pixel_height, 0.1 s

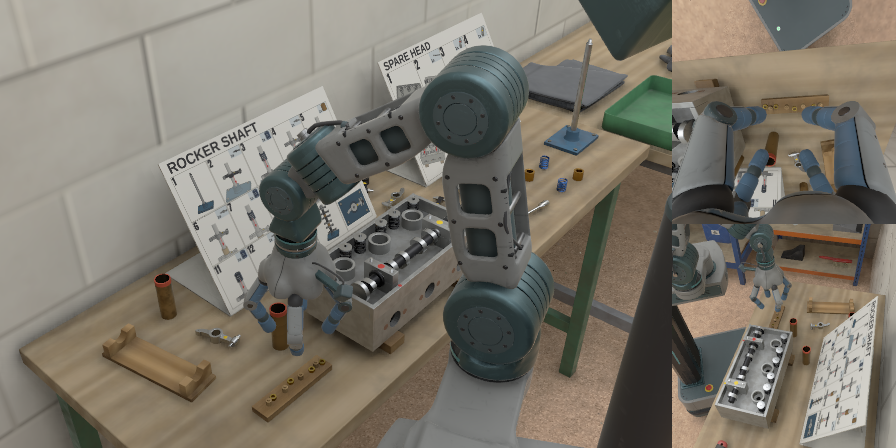R -68 776 852, -2 100 8, -100 -2 2, 70, tips 0 -44 158, 45 0 157, 0 45 157, -44 0 158. Base. Camera 908, -1 57 82, 100 1 0

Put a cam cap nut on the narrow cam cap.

R291350085491492498500t500500500i500500500m500500500r500500500 B500500500
